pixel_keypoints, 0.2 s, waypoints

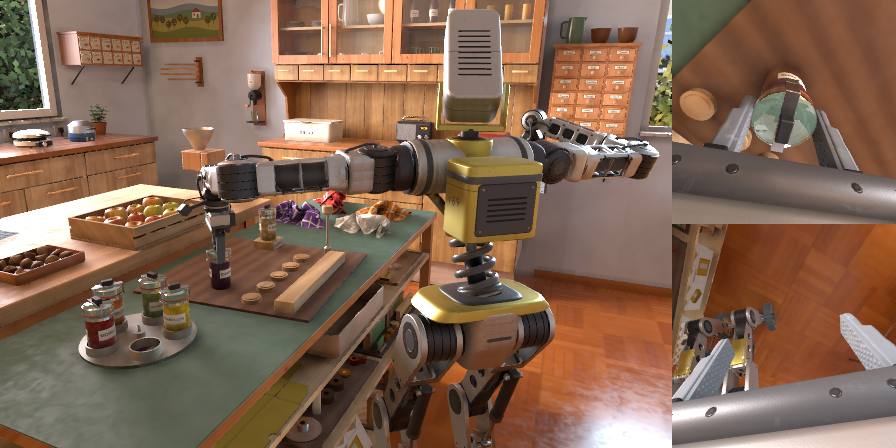R 575 -102 1548, -1 96 28, 96 -7 27, 110. L -309 80 1355, -1 96 28, -36 -26 90, 58. Base. Camera 555, 1 -96 -28

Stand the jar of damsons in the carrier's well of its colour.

L381476499381536496385547503 B500500500
